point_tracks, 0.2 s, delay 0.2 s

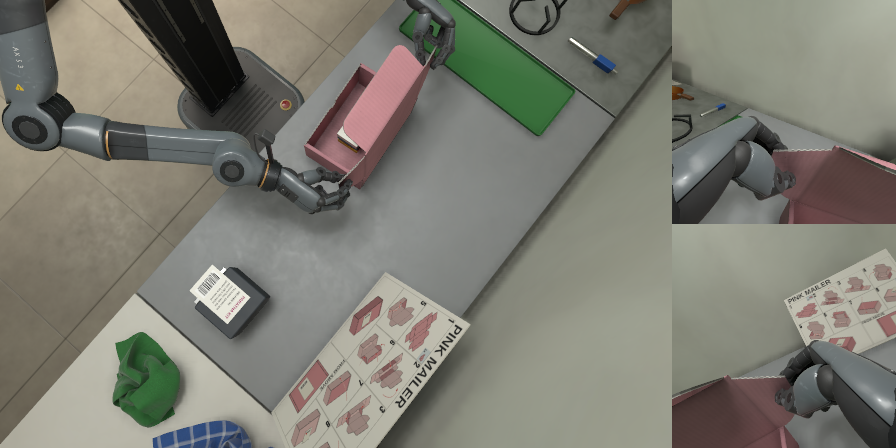R 13 -88 852, 80 -32 51, 44 89 -12, 0, tips 17 43 122, 24 56 124, 6 60 124, -13 41 58. L 199 -350 890, -9 86 50, -99 -12 2, 9, tips 16 -34 124, 25 -58 124, 6 -62 125, -13 -42 57. Base. Camera 1011, 1 -13 -99
0: (291.9, 196.8, 0.790)
1: (339.3, 175.8, 0.853)
2: (343.6, 184.3, 0.850)
3: (0.017, 0.043, 0.122)
4: (0.024, 0.056, 0.124)
5: (0.006, 0.060, 0.124)
6: (-0.013, 0.041, 0.058)
10: (440.0, -3.3, 0.829)
11: (420.8, 59.2, 0.890)
12: (434.4, 60.7, 0.890)
13: (0.016, -0.034, 0.124)
14: (0.025, -0.058, 0.124)
15: (0.006, -0.062, 0.125)
16: (-0.013, -0.042, 0.057)
base: (0.000, 0.000, 0.000)

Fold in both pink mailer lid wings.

0: (291.7, 196.8, 0.790)
1: (339.2, 175.8, 0.853)
2: (343.5, 184.4, 0.850)
3: (0.020, 0.059, 0.116)
4: (0.023, 0.048, 0.121)
5: (0.006, 0.053, 0.121)
6: (-0.013, 0.042, 0.057)
10: (439.8, -3.4, 0.829)
11: (417.3, 58.8, 0.890)
12: (437.6, 61.1, 0.890)
13: (0.017, -0.027, 0.124)
14: (0.025, -0.067, 0.125)
15: (0.006, -0.067, 0.125)
16: (-0.013, -0.040, 0.066)
base: (0.000, 0.000, -0.001)
